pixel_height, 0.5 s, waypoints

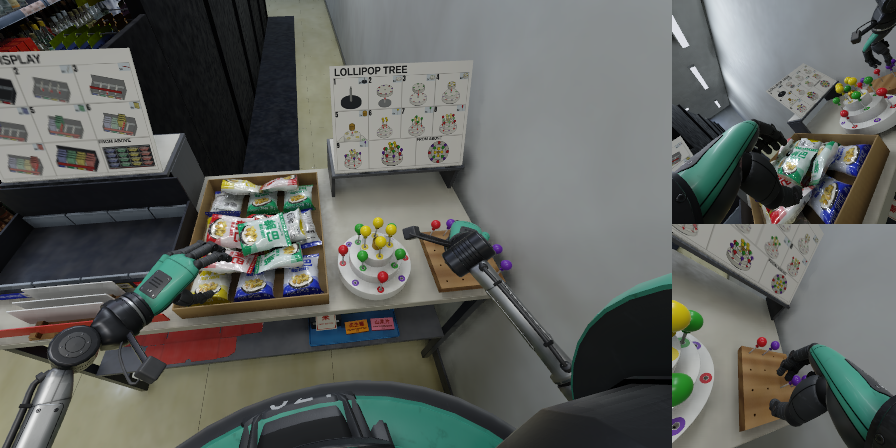R 281 558 373, 15 98 12, 45 -17 88, 35, tips 15 22 124, 24 72 125, 6 72 125, -10 40 66, -21 39 59. L -237 489 268, 26 82 50, -40 57 -72, 64, tips 15 -7 124, 21 -86 125, 4 -86 125, -12 -87 121, -27 -89 109. Base. Camera 676, 0 77 63, 100 0 0

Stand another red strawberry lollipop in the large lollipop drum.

R476227092467509512499t500500500i500499500m500499500r500500500l501500500 L215275187500500500499t501500500i500499500m499500500r500500500 B500500500
